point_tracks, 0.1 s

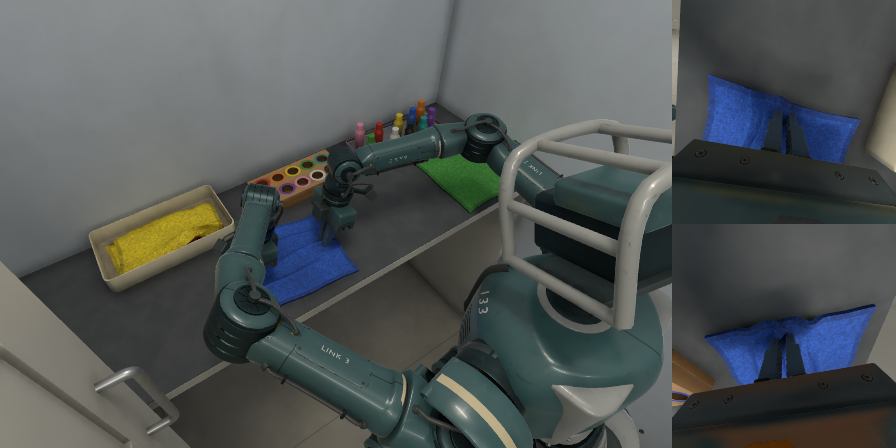R -26 36 993, -21 75 63, 54 62 -57, 8. L -187 112 928, -21 75 63, -55 -62 56, 7. Base. Camera 781, -2 -67 -75
0: (334.4, 198.2, 0.918)
1: (320.9, 234.4, 1.001)
2: (327.0, 241.9, 0.985)
10: (255.5, 234.0, 0.852)
11: (248.0, 269.4, 0.936)
12: (253.4, 277.8, 0.921)
base: (0.000, 0.000, 0.000)

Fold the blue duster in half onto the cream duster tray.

0: (334.3, 199.5, 0.920)
1: (321.0, 235.5, 1.004)
2: (327.0, 243.0, 0.988)
10: (255.3, 235.2, 0.855)
11: (248.0, 270.6, 0.938)
12: (253.4, 279.0, 0.923)
